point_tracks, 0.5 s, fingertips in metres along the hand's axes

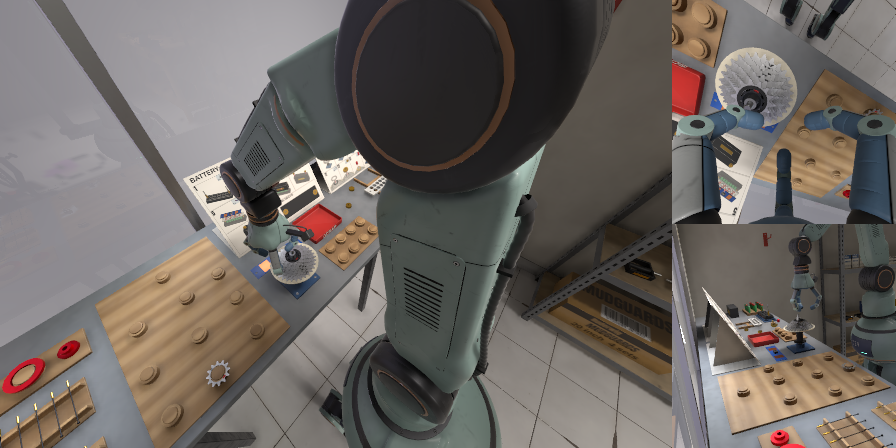R -146 85 584, 0 67 74, -69 54 -48, 49, tips 0 -32 134, 28 16 133, -29 16 133. Base. Camera 673, 0 -67 -74
0: (266.5, 225.1, 0.495)
1: (287.8, 248.6, 0.601)
2: (265.4, 265.3, 0.567)
3 thumb: (0.000, -0.032, 0.134)
4 index: (0.028, 0.016, 0.133)
5 middle: (-0.029, 0.016, 0.133)
base: (0.000, 0.000, 0.000)

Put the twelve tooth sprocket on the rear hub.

0: (220.1, 269.9, 0.427)
1: (254.5, 289.4, 0.530)
2: (224.1, 306.9, 0.503)
3 thumb: (0.000, -0.032, 0.133)
4 index: (0.028, 0.017, 0.133)
5 middle: (-0.029, 0.017, 0.133)
